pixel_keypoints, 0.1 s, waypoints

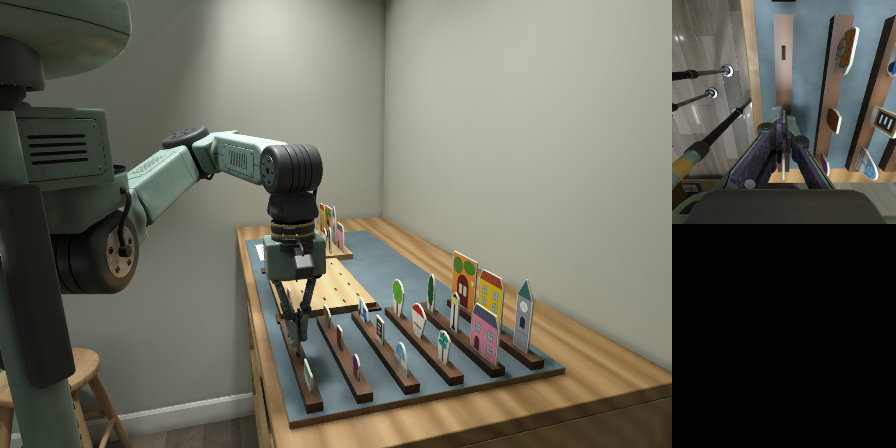R -59 162 634, 2 97 23, 96 -8 25, 2. Base. Camera 369, -1 -97 -23

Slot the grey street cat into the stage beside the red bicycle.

R454494549452603547463602545 B500500500
